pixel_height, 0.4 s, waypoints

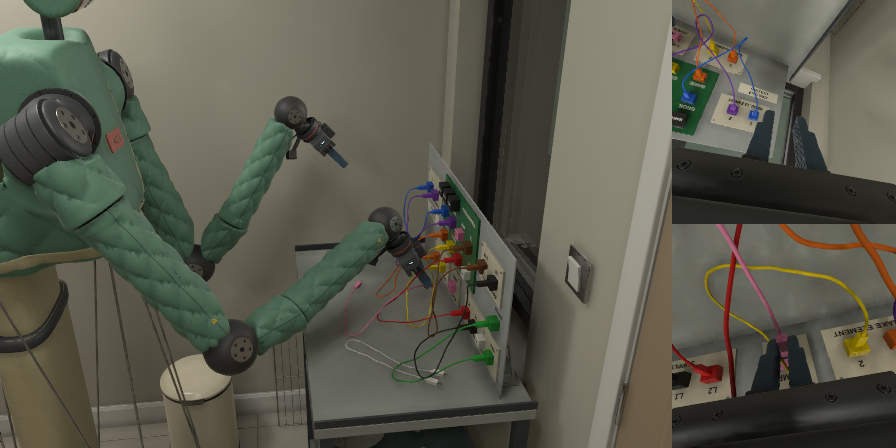R 219 892 1489, 54 84 6, -11 0 99, 11. L 2 647 1746, 64 74 21, -31 0 95, 24. Base. Camera 983, -1 44 90, 100 2 0

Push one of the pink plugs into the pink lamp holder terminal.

R432281087500500500490 L340160336 B500500500
